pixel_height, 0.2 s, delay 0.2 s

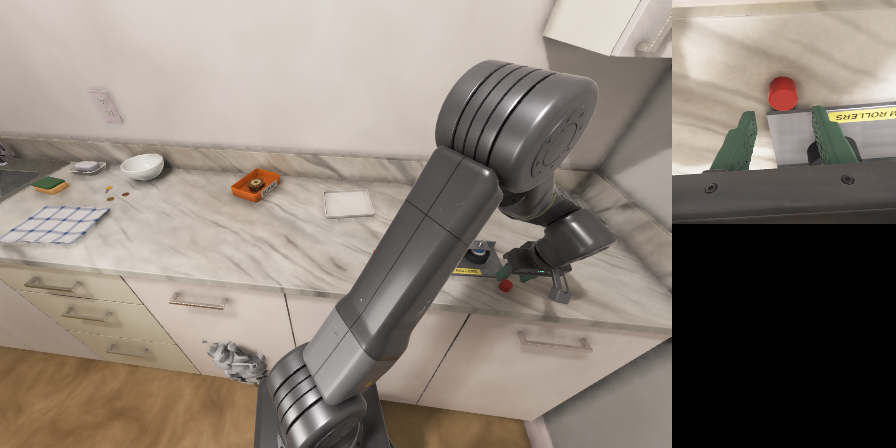R 441 551 431, 2 94 34, -100 0 8, 48. Base. Camera 600, 0 66 75, 100 0 0

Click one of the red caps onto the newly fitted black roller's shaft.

R507282023500501499500 B500500500
